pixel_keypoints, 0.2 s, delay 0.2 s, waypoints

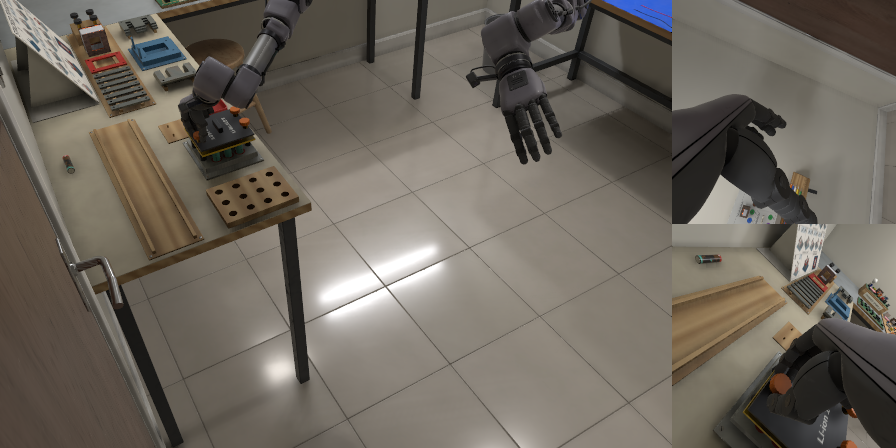R -343 -224 1525, 3 73 68, -65 -50 56, 23, tips 15 28 125, 22 66 125, 5 65 125, -12 43 55, -28 40 50. L 348 -135 1092, 41 90 17, 33 -32 89, 96, tips 15 12 123, 26 -105 124, 5 -106 125, -16 -106 122, -40 -102 103. Base. Camera 1778, -2 -73 -69

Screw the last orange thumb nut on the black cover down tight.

R353302500372364508352366493t500498500i500502500m500502500r500499502l500500502 L668292500694376500691396500 B500500500
